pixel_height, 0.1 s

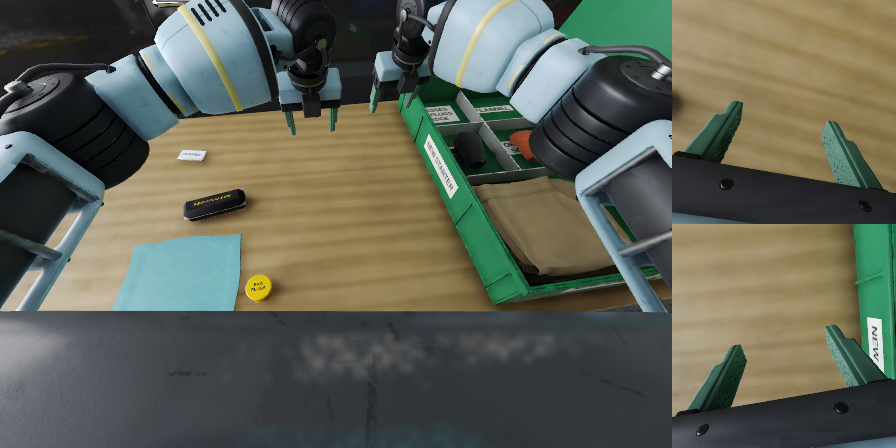R 132 339 557, -5 96 28, 98 -1 22, 77. L -52 337 467, -4 97 25, 99 0 15, 77. Base. Head 0 58. Camera 518, 0 85 53, 100 0 0

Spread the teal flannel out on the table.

L311126181 B489534512
